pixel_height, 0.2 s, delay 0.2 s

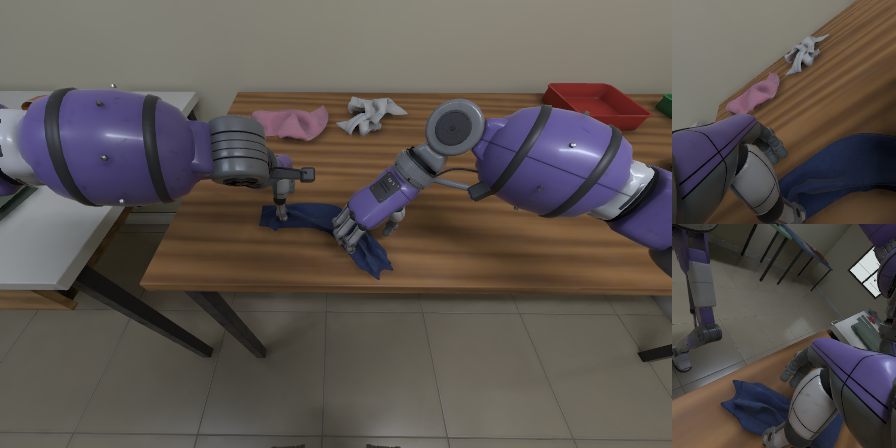R 60 388 273, -5 99 9, -91 0 -42, 62, tips 15 9 124, 21 85 125, 4 85 125, -13 86 122. L -102 389 368, 0 100 0, -1 0 -100, 62, tips 15 -8 124, 21 -85 125, 4 -85 126, -13 -85 122. Base. Head 0 52. Camera 436, 0 78 62, 100 0 0

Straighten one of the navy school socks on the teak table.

R369236052499513498497t500501500i500499500m500499501r500499500 L284198052504513496487t501489500i500507500m500505499r500503500 B500500500 E500500
